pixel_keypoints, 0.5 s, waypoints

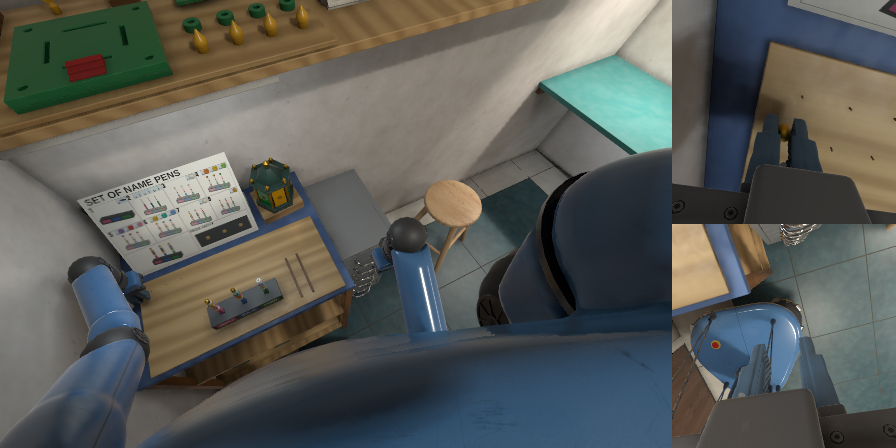R 134 116 773, -3 42 91, 94 -30 18, 28. L -601 226 886, 0 50 87, 87 -43 25, 12. Base. Camera 927, 0 -50 -87

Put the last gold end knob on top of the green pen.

R558541500540567500556558500 L315571458339586465335597461 B500500500
